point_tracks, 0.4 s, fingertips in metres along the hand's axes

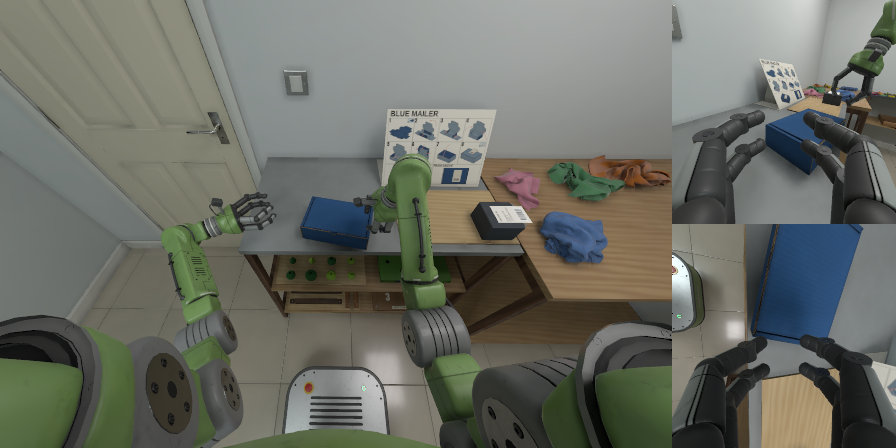R 117 -17 689, -13 31 94, -7 -95 30, 36, tips 18 -26 147, 18 26 147, -18 25 147, -18 -25 146. L -218 -55 712, 87 -39 30, 49 66 -57, 42, tips 19 29 146, 18 -29 147, -18 -29 147, -18 29 147. Base. Camera 1536, 0 -61 -79
0: (386.5, 201.9, 0.576)
1: (374.1, 226.1, 0.681)
2: (371.8, 209.1, 0.697)
3 thumb: (0.018, -0.026, 0.147)
4 index: (0.018, 0.026, 0.147)
5 middle: (-0.018, 0.025, 0.147)
6 ring: (-0.018, -0.025, 0.146)
10: (227.9, 220.0, 0.675)
11: (269.4, 211.8, 0.694)
12: (263.2, 199.7, 0.729)
13 thumb: (0.019, 0.029, 0.146)
14 index: (0.018, -0.029, 0.147)
15 middle: (-0.018, -0.029, 0.147)
16 ring: (-0.018, 0.029, 0.147)
base: (0.000, 0.000, 0.000)

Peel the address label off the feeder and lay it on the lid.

0: (409.8, 199.3, 0.589)
1: (388.1, 220.7, 0.694)
2: (381.1, 204.1, 0.701)
5 middle: (-0.018, 0.026, 0.147)
6 ring: (-0.018, -0.026, 0.146)
10: (227.8, 220.1, 0.675)
11: (269.4, 211.9, 0.694)
12: (263.2, 199.8, 0.729)
